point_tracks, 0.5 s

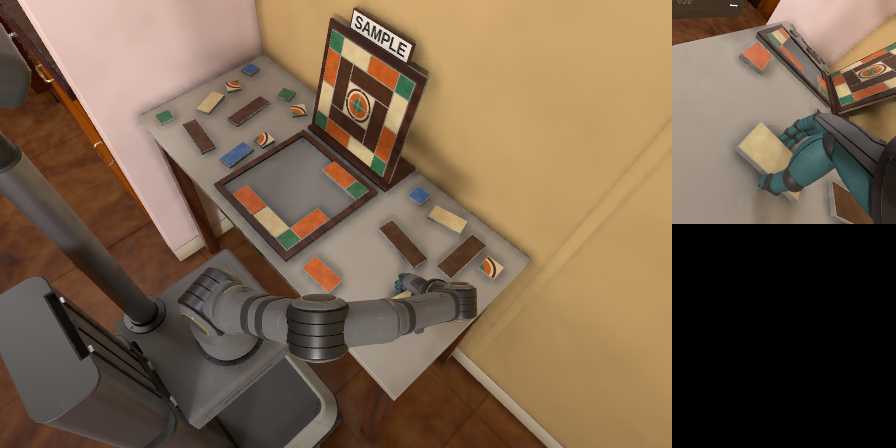R 170 178 1020, -1 56 83, -47 -74 49, 50, tips 13 8 105, 18 70 105, 3 71 105. Base. Camera 960, 1 -56 -83
0: (415.5, 275.1, 0.921)
1: (415.4, 310.7, 1.003)
2: (399.1, 286.4, 1.038)
3: (0.013, 0.008, 0.105)
4: (0.018, 0.070, 0.105)
5: (0.003, 0.071, 0.105)
base: (0.000, 0.000, 0.000)

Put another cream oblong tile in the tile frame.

0: (415.3, 274.9, 0.920)
1: (412.7, 306.8, 1.007)
2: (401.4, 289.9, 1.031)
3: (0.014, 0.022, 0.103)
4: (0.018, 0.060, 0.105)
5: (0.003, 0.063, 0.105)
